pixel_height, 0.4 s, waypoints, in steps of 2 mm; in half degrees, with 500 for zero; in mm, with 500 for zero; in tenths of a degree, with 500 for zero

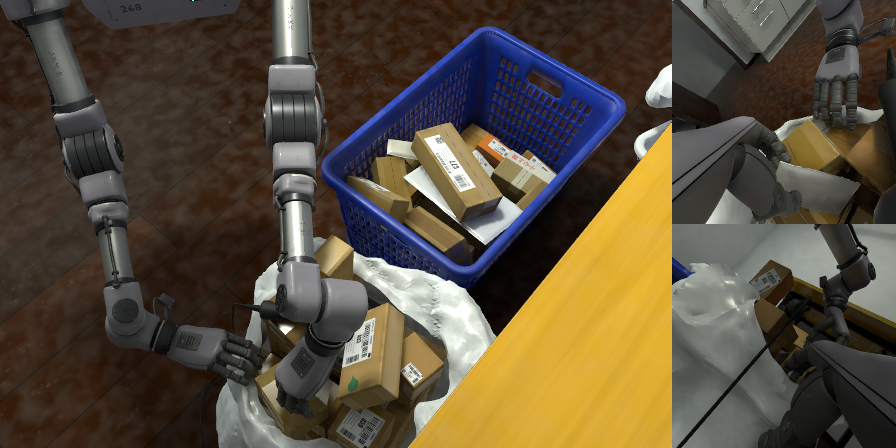R -177 1245 504, 59 79 -18, 78 -61 -14, 75, tips 15 2 124, 25 92 125, 5 92 125, -15 92 122, -38 94 107. L -45 1146 424, 19 98 1, 80 -16 58, 37, tips 15 -21 124, 23 -72 126, 5 -73 125, -13 -73 122, -34 -73 109. Base. Camera 1551, 0 84 55, 100 0 0

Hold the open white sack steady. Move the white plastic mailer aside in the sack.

R239360154500498500485t500508500i500492500m500492500r500492500l502494502 L307383203500500500486t500494500i499510500m500508500r500508500l502508500 B500500500
